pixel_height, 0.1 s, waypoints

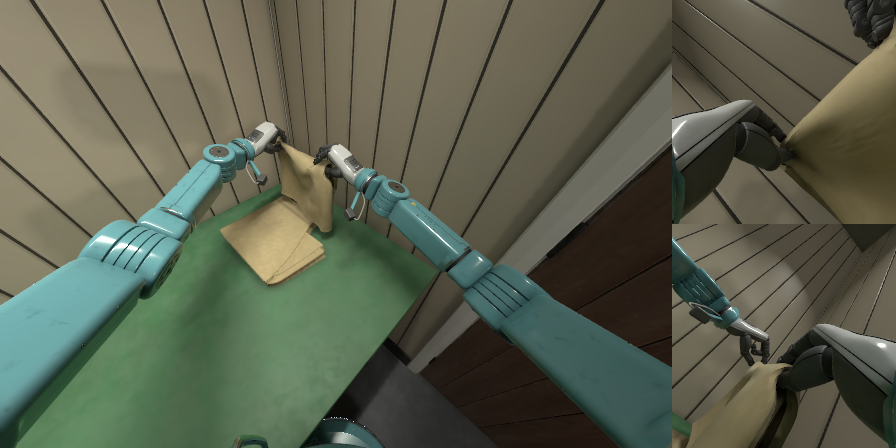R -45 314 545, -63 45 63, -32 -89 32, 1, tips 15 36 126, 21 52 126, 6 53 127. L -167 316 663, 26 62 74, -39 77 -51, 0, tips 13 -41 123, 17 -58 125, 6 -45 63. Base. Head 0 45. Camera 563, 0 71 71, 100 0 0

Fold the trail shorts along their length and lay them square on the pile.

R314173224503500502499t504539481i498479489m498484492 L277153223500499501500t506473487i505529485m500500500 B501500500 E499500
